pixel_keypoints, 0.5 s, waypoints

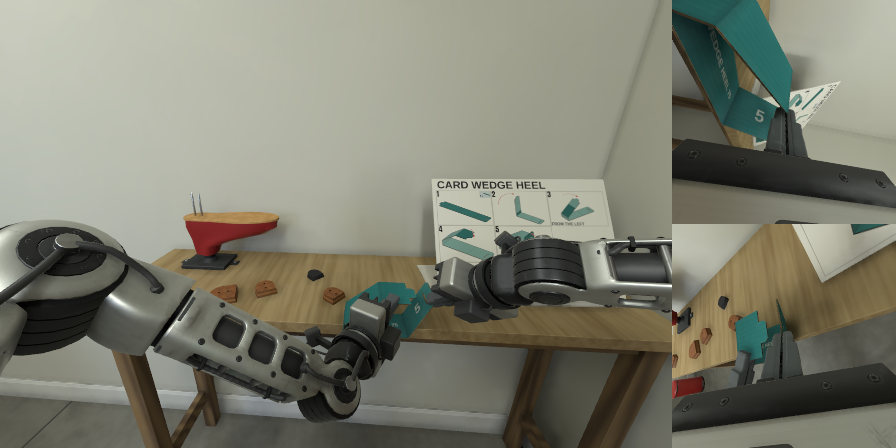R 181 137 479, -27 41 87, 90 43 8, 1. L 103 144 485, 54 -27 80, 1 -94 -33, 1. Base. Camera 373, 0 -95 -32

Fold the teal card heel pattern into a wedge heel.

R632581499588605502596608499 L525677501555610502554620498 B500500500
